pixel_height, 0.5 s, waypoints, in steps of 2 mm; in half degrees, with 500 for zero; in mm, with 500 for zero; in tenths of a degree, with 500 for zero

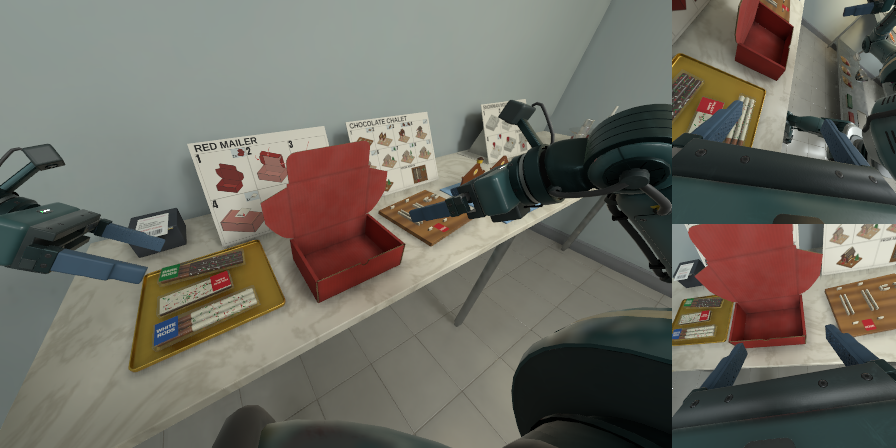R 180 201 335, -45 64 63, 80 -2 59, 110. L -274 227 232, 77 60 20, 47 -33 -82, 110. Base. Camera 1252, 0 59 81, 100 0 0

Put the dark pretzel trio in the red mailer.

R439202526500500500500 L143255512500500500500 B512489489
